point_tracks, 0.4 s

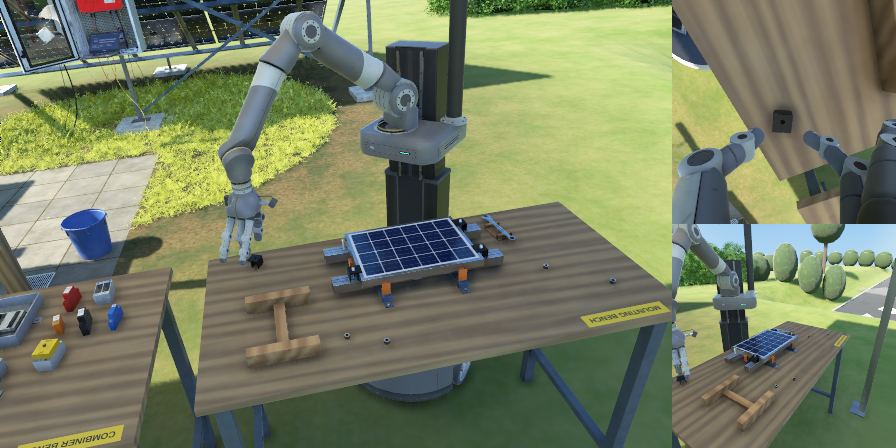R -259 53 1470, 8 87 48, -29 48 -83, 52, tips 0 -39 175, 30 123 158, 0 36 178, -30 125 157. Base. Camera 869, -9 -85 -51
0: (244.7, 205.7, 1.413)
1: (256.2, 234.4, 1.500)
2: (246.0, 246.3, 1.441)
3: (0.000, -0.039, 0.175)
4: (0.030, 0.123, 0.158)
5: (0.000, 0.036, 0.178)
6: (-0.030, 0.125, 0.157)
base: (0.000, 0.000, 0.000)

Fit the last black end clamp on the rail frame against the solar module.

0: (246.2, 213.0, 1.425)
1: (257.6, 241.3, 1.512)
2: (247.1, 253.2, 1.452)
4: (0.030, 0.125, 0.156)
5: (0.000, 0.037, 0.178)
6: (-0.030, 0.124, 0.157)
